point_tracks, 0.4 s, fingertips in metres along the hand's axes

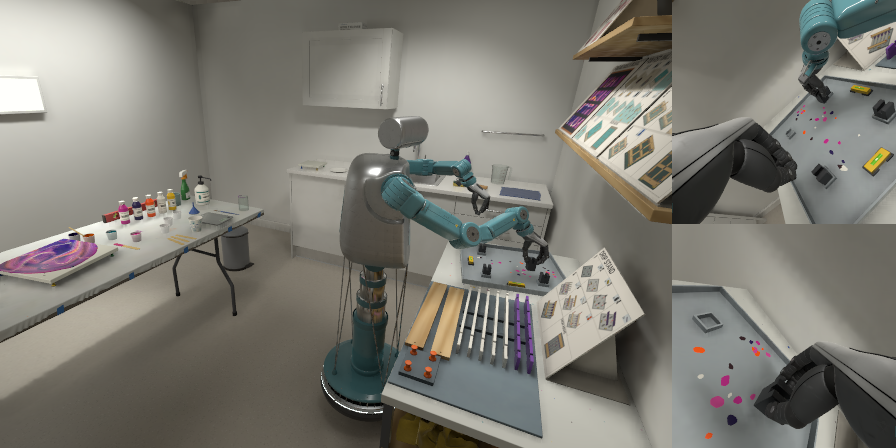R 825 152 1486, -3 94 35, 98 9 -16, 25, tips 15 26 124, 21 66 125, 4 67 125. L 672 -56 1669, -2 93 36, -93 -15 34, 0, tips 14 -42 123, 21 -50 125, 4 -49 124. Base. Camera 738, 3 -93 -36
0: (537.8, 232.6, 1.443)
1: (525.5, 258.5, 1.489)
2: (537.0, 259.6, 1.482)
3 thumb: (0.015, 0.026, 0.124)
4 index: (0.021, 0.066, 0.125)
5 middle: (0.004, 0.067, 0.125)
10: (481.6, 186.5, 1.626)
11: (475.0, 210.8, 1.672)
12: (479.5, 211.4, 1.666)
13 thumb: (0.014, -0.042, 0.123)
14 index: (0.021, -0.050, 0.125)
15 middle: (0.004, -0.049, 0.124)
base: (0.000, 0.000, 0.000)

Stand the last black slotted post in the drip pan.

0: (538.2, 232.5, 1.453)
1: (527.9, 258.3, 1.499)
2: (535.6, 259.1, 1.494)
3 thumb: (0.015, 0.039, 0.121)
4 index: (0.021, 0.058, 0.123)
5 middle: (0.004, 0.062, 0.123)
10: (481.6, 186.5, 1.626)
11: (475.0, 210.9, 1.672)
12: (479.5, 211.5, 1.665)
13 thumb: (0.016, -0.053, 0.119)
14 index: (0.020, -0.041, 0.121)
15 middle: (0.004, -0.046, 0.123)
